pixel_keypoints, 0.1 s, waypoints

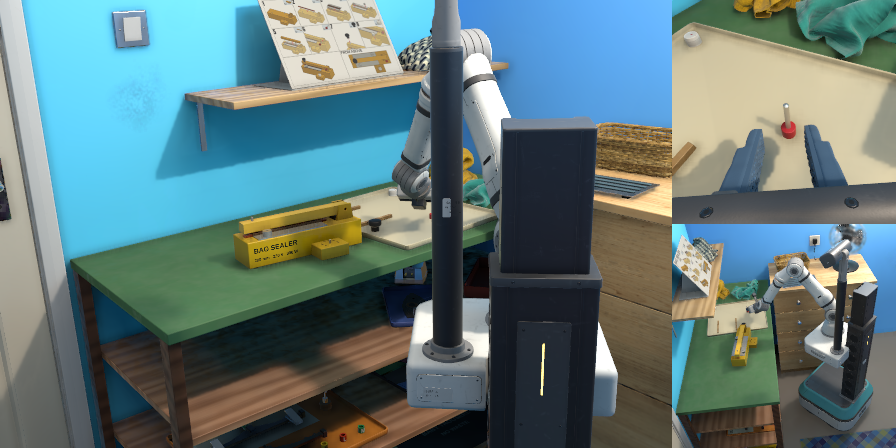R 243 -59 2017, 29 26 92, 95 6 -32, 34. Base. Camera 624, -5 -95 -30

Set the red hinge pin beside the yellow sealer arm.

R583451508581470508603472506 B500500500
